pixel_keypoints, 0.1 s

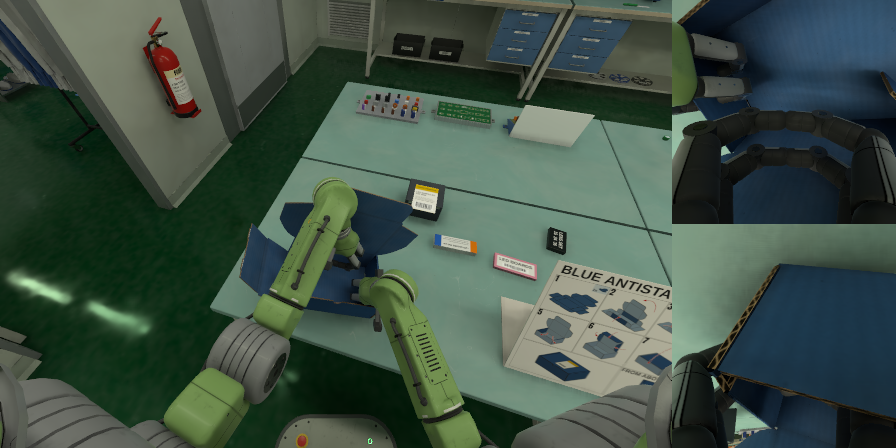R 94 186 817, -8 19 98, -100 -6 -7, 6, tips 17 -14 130, 18 8 123, -18 3 118, -18 -18 131. L 14 99 770, 7 58 81, -94 -25 25, 0, tips 18 6 125, 18 -5 125, -18 -2 125, -18 8 124. Base. Head 0 52. Camera 1610, 0 -62 -79

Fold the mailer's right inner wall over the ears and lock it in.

R542599503536597502530598503t501518486i500484491m500485496r500526480 L501517501502552501508556500t500485492i500522485m500521485r500475486 B500500500 E501500
